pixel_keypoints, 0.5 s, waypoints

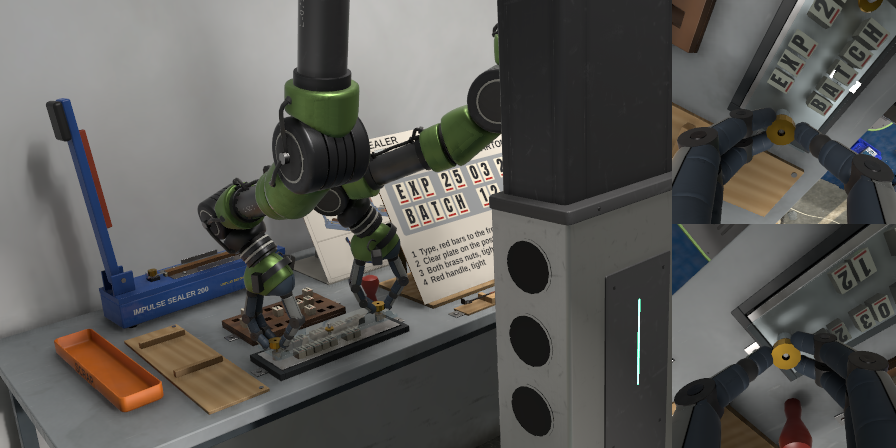R 80 146 1490, 8 96 28, -99 10 -6, 14, tips 0 -16 145, 12 14 146, -12 15 146. L -103 197 1370, 8 95 29, 88 7 -47, 14, tips 0 16 144, 12 -15 146, -12 -15 146. Base. Camera 605, -9 -96 -28

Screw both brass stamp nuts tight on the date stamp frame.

R537523500542616492539611506t500512495i500491497m500493497 L431571500437673498440665500t500488495i500508497m500507498 B500500500
